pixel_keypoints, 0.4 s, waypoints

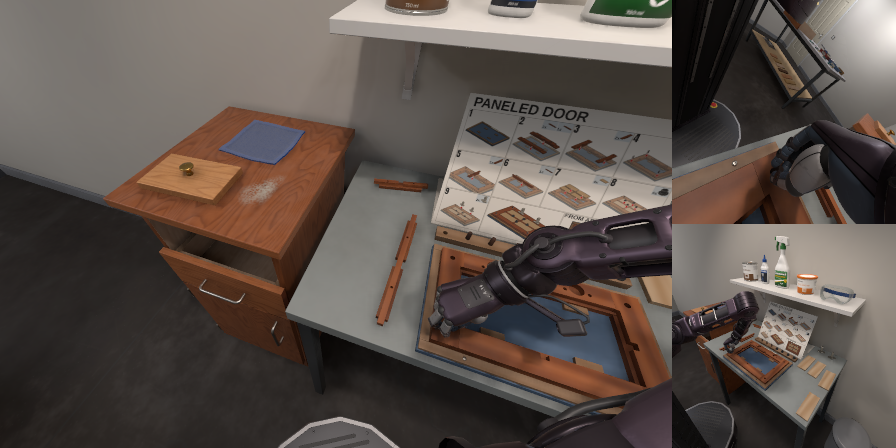R 192 177 468, 0 65 76, -98 13 -12, 3, tips 12 30 104, 20 45 105, 5 46 105, -8 35 50, -18 33 46. Base. Camera 515, 0 -67 -74

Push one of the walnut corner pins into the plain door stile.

R637607510618652507603657506t500498500i500503500m500503500r500500500l500500500 B500500500
